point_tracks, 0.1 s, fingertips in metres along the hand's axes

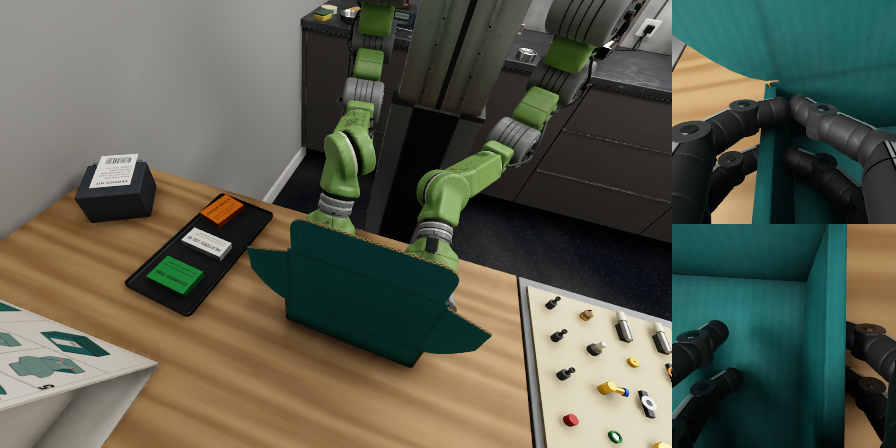R -42 117 596, -25 93 28, -95 -29 10, 60, tips 19 -43 147, 18 33 146, -18 42 147, -18 -38 147. L 135 170 519, -26 91 -31, -93 -15 34, 0, tips 18 10 147, 18 -4 142, -18 -16 144, -18 7 142. Base. Camera 1427, 9 -68 -73
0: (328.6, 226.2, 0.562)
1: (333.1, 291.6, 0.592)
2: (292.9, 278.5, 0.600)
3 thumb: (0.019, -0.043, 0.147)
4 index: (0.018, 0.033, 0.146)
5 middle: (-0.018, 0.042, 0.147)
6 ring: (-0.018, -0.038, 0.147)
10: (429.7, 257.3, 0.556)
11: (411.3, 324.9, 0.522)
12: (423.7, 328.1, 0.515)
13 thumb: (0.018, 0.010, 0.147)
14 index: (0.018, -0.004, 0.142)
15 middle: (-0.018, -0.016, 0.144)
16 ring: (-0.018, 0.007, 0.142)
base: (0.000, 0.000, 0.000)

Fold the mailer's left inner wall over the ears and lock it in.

0: (327.9, 224.5, 0.560)
1: (331.2, 289.8, 0.591)
2: (292.1, 276.8, 0.598)
3 thumb: (0.019, -0.047, 0.146)
4 index: (0.018, 0.028, 0.145)
5 middle: (-0.018, 0.048, 0.147)
6 ring: (-0.018, -0.048, 0.148)
10: (430.6, 259.0, 0.553)
11: (412.2, 327.2, 0.520)
12: (424.6, 330.5, 0.514)
13 thumb: (0.018, 0.012, 0.147)
14 index: (0.018, -0.006, 0.142)
16 ring: (-0.018, 0.008, 0.142)
